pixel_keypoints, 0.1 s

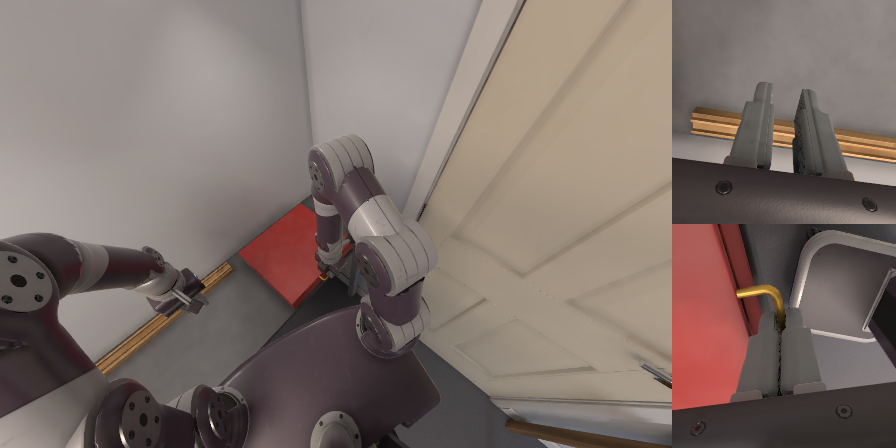R -16 169 786, 0 59 81, 77 52 -38, 6. L -367 215 597, 1 60 80, -65 61 -45, 19. Base. Camera 792, 0 -60 -80

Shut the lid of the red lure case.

R494546504493569501496572506 L336594500 B500500500
